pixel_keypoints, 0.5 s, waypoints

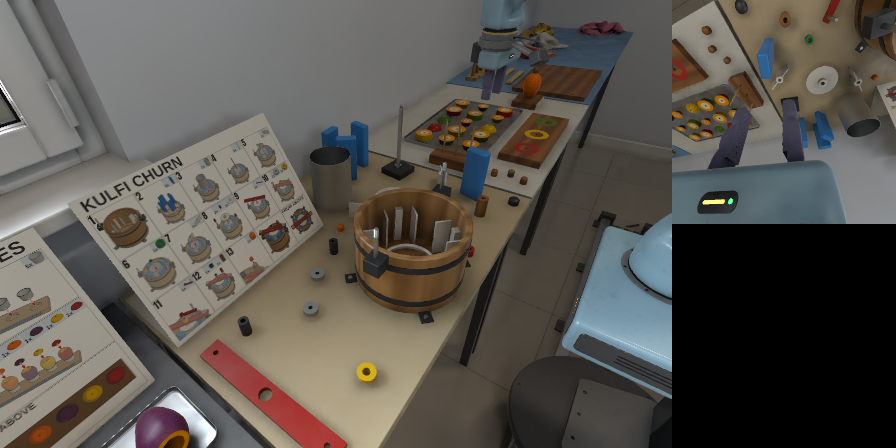R 319 -276 760, 6 78 62, -70 47 -53, 39. Base. Camera 564, -6 -78 -62

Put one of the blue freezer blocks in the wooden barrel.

R648299640647369622631379634
